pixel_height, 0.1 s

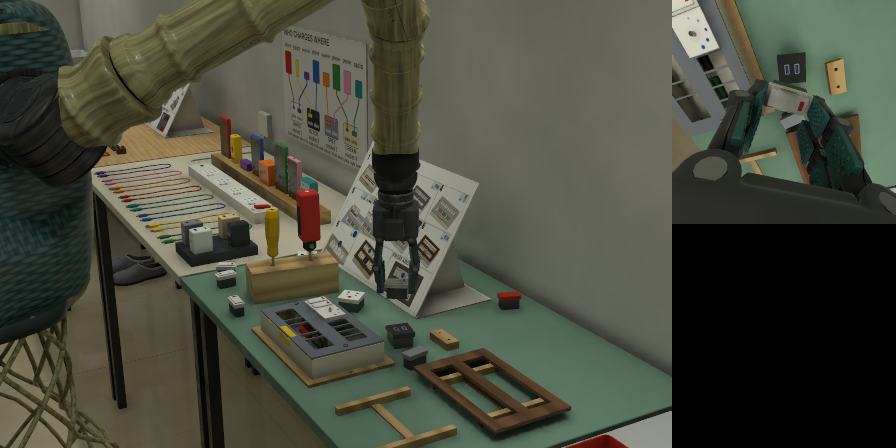R 99 645 1563, 1 100 0, 99 -1 -12, 44. Base. Camera 789, -1 32 95, 100 2 0

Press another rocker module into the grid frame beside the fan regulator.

R362281139499459501491 B500500500
